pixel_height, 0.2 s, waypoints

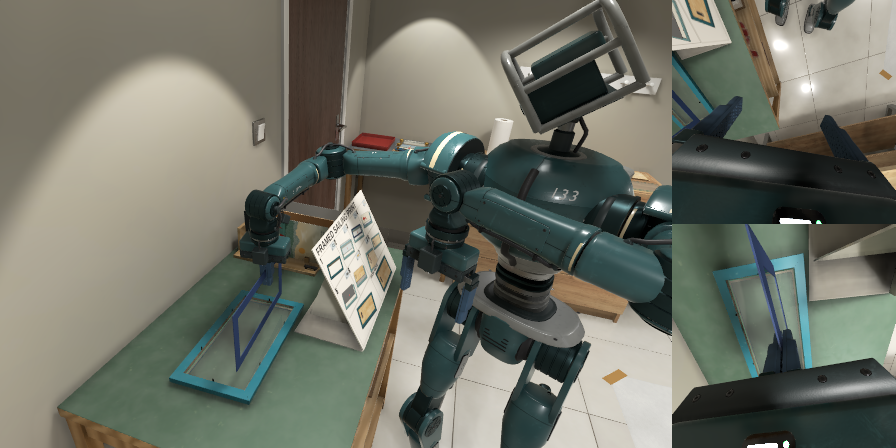R -135 578 818, 3 100 7, 98 -1 -20, 0. L 200 434 581, 0 100 0, 68 0 -74, 110. Base. Camera 744, 3 45 89, 100 -6 0

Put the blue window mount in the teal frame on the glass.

R267286150499507500499 L431297309 B500500500
